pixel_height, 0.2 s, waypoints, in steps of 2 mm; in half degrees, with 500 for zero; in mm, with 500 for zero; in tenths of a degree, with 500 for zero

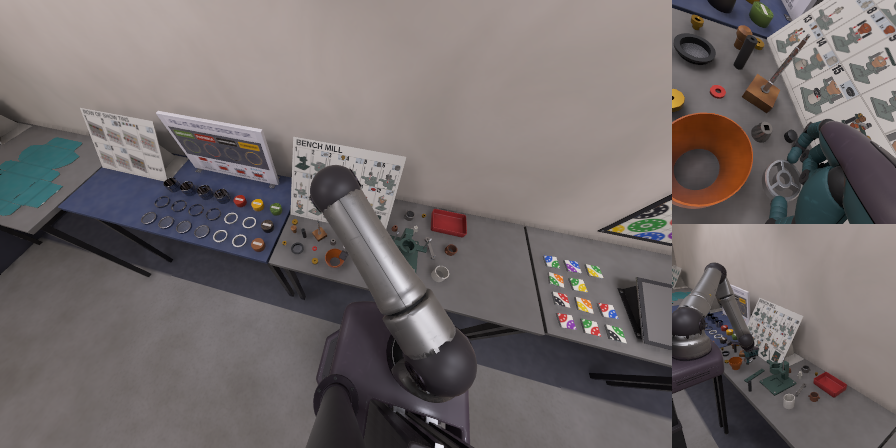R 55 874 421, 0 100 0, -51 0 86, 24, tips 16 20 106, 16 74 108, 6 45 65, -10 41 58, -22 41 52. Base. Camera 1716, 0 85 52, 100 0 0

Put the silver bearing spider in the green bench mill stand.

R353238453500500500485t500503499i500496499m500500500r500500500l501499500
